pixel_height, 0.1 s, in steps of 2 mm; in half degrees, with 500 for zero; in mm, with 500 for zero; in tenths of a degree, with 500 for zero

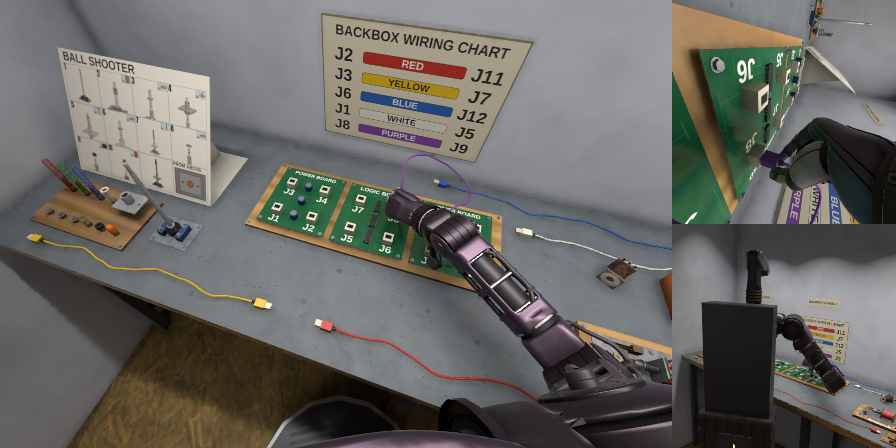R 151 540 455, 24 55 80, -95 -4 31, 3, tips 13 30 105, 12 55 107, 5 37 63, -9 34 56, -18 33 50. Base. Camera 1421, 0 81 59, 100 0 0

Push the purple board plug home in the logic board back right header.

R400203439497500499497t500500500i502489497m500500500r500500500l500500500 B500500500
